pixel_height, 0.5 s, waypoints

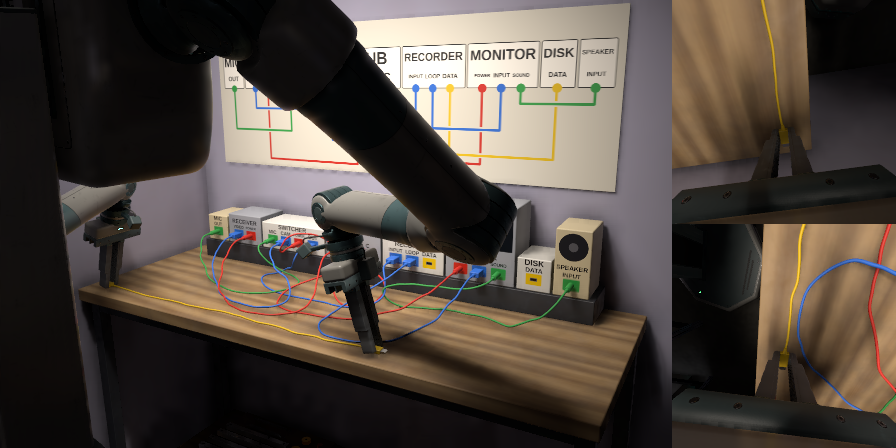R 53 500 1080, 23 96 -15, 53 0 85, 16. L -568 501 1478, -23 96 15, -54 0 -84, 16. Base. Camera 515, -1 24 97, 100 3 0

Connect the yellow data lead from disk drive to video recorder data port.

R374317064520494489484 L117261064520506487484 B500500500
